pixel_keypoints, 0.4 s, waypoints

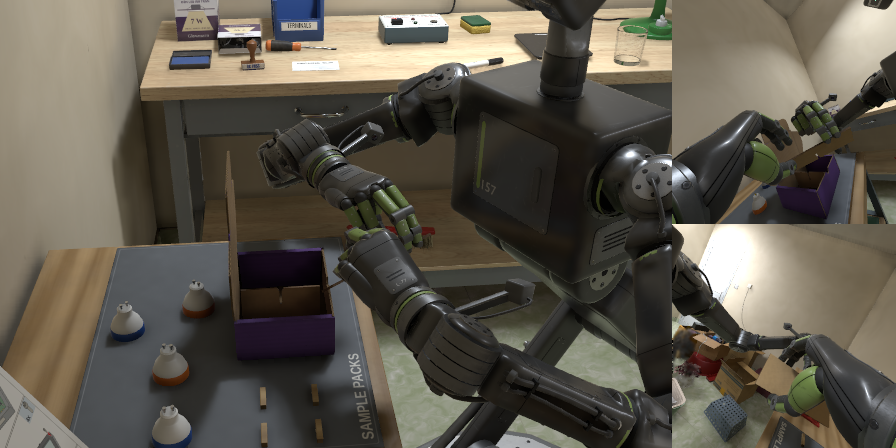R 86 29 1064, 47 88 -8, 28 -23 -93, 51, tips 15 13 124, 24 79 126, 6 79 125, -10 42 56, -22 41 51. L 42 54 981, -22 13 97, 46 89 -1, 22, tips 15 -28 125, 24 -66 126, 6 -66 125, -10 -40 66, -22 -39 59. Base. Camera 754, 0 -87 -50

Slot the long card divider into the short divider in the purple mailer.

R521413500556536494571524507t501510499i500495500m500494499r500500500l500500500 L552560523535593521518544521t500500500i500500500m500500500l500500500 B500500500
